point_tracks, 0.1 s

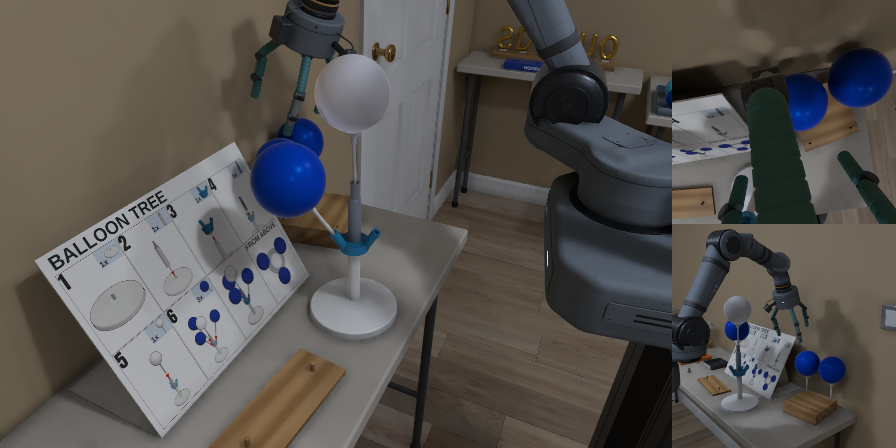R -93 -206 999, -31 73 61, -8 -66 75, 127. Base. Camera 1440, -1 -85 -53
0: (303.0, 53.9, 0.926)
1: (285.8, 133.9, 0.943)
2: (285.2, 94.4, 1.054)
base: (0.000, 0.000, 0.000)

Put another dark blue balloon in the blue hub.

0: (314.8, 69.0, 0.971)
1: (289.7, 142.5, 0.983)
2: (296.4, 107.2, 1.099)
